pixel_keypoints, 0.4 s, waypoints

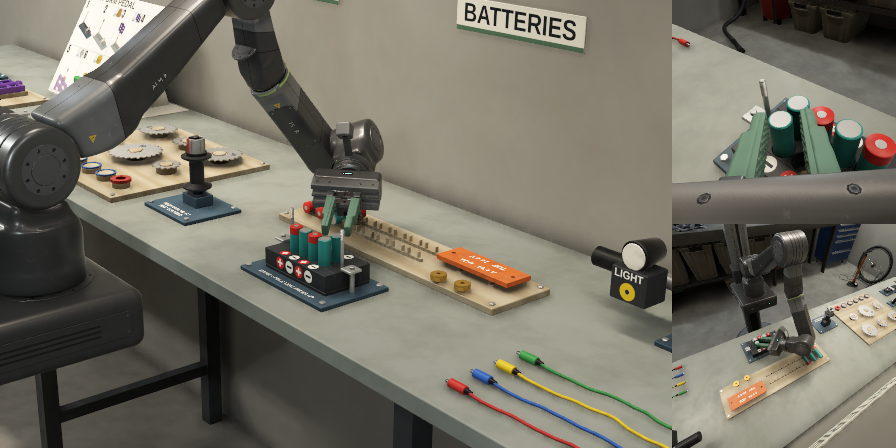R 2 4 1775, -17 64 -75, -98 -7 16, 25. Camera 693, 1 -94 -34

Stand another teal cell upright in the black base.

R506382520507475540479475545
